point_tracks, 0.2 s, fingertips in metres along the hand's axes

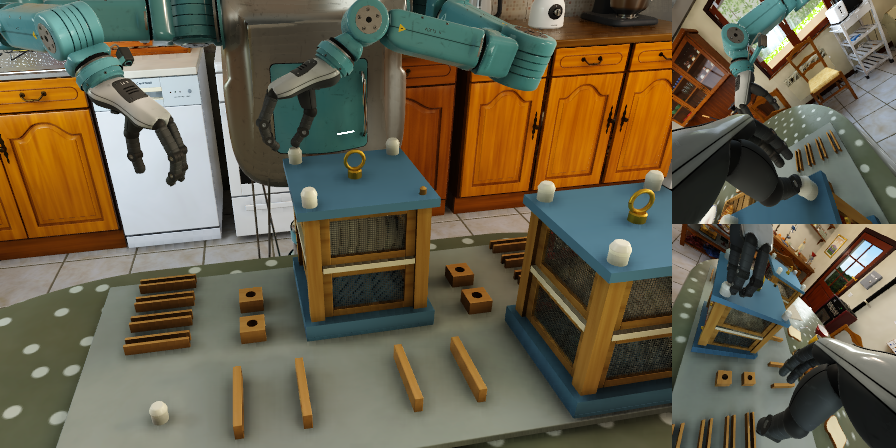R -267 -82 815, 3 88 48, 86 22 -45, 61, tips 15 9 125, 21 84 125, 4 84 125. L -82 -138 896, -13 90 41, 90 -6 43, 23, tips 16 -31 122, 21 -69 125, 4 -69 125. Base. Camera 591, -3 -88 -48
0: (140.6, 88.7, 0.757)
1: (137.8, 163.9, 0.833)
2: (176.3, 173.2, 0.796)
3 thumb: (0.015, 0.009, 0.125)
4 index: (0.021, 0.084, 0.125)
5 middle: (0.004, 0.084, 0.125)
10: (292.9, 64.9, 0.847)
11: (297.6, 139.3, 0.905)
12: (272.9, 139.2, 0.886)
13 thumb: (0.016, -0.031, 0.122)
14 index: (0.021, -0.069, 0.125)
15 middle: (0.004, -0.069, 0.125)
base: (0.000, 0.000, 0.000)

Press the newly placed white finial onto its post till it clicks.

0: (140.0, 89.3, 0.756)
1: (137.1, 164.4, 0.832)
2: (175.9, 173.8, 0.795)
4 index: (0.021, 0.085, 0.125)
5 middle: (0.004, 0.085, 0.125)
10: (293.5, 76.1, 0.853)
11: (301.8, 149.1, 0.915)
12: (270.4, 149.4, 0.891)
13 thumb: (0.014, -0.018, 0.126)
